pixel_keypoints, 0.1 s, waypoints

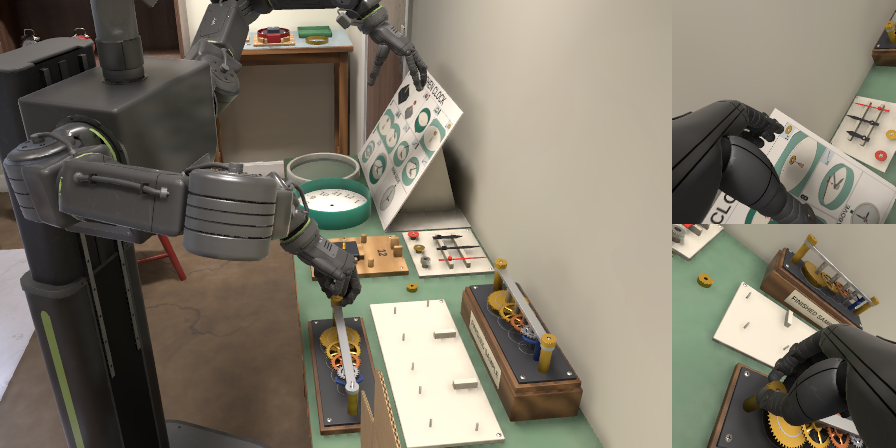R 0 119 1067, 1 87 49, 99 7 -16, 10, tips 22 29 104, 21 52 106, 4 53 106, -9 36 47, -18 35 42. L 120 -282 1302, 0 88 48, -95 -15 28, 81, tips 13 10 103, 18 -89 104, 3 -90 105, -11 -90 102, -24 -88 86. Base. Camera 694, 0 -88 -48

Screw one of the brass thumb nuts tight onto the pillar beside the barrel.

R499510498489604497510605499t500497499i499502499m500502499r500500500l500500500 L561198501534286501583293500 B500500500
